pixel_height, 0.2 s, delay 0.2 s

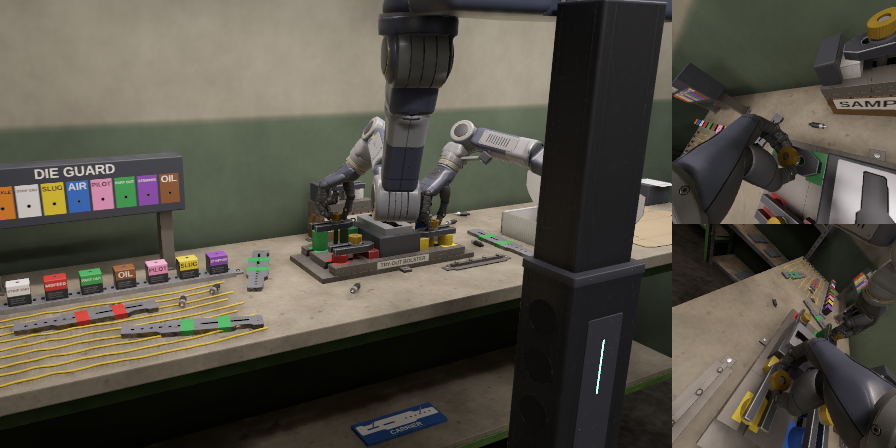R 251 418 1522, 0 100 0, -85 0 -53, 23, tips 14 28 124, 24 66 125, 6 65 125, -10 40 62, -21 40 56. L 4 397 1508, 0 100 -1, 95 0 -32, 22, tips 16 -28 124, 24 -66 126, 6 -64 125, -10 -40 62, -21 -39 56. Base. Camera 518, 0 27 96, 100 -1 0

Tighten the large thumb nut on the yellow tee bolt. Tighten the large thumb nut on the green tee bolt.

R431220101500597500484t504520494i498489497m500491496r500500496l500500497 L335213121500598500485t500479493i498513496m500509497r500499496l500499497 B500500500
